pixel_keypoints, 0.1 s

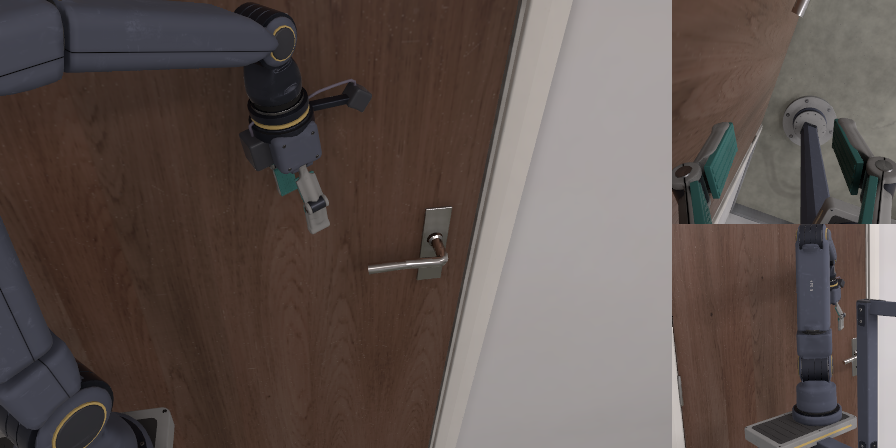R -42 -25 687, 12 66 74, 51 60 -62, 69. Camera 1587, 0 -77 -63

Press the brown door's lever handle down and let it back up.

R465382510477466497493504533
